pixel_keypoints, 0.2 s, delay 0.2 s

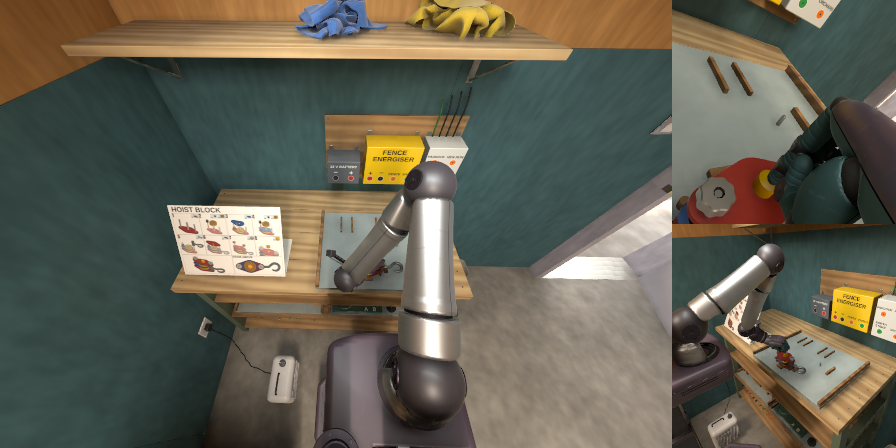R 130 143 872, 17 36 92, 67 -73 16, 0, tips 21 44 80, 18 46 124, 6 43 74, -10 40 66, -22 39 60. Base. Camera 866, 0 -63 -78

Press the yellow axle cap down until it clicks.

R534535425533551434537545435t500500500i500499500m500500500r500500500l500500501 B500500500
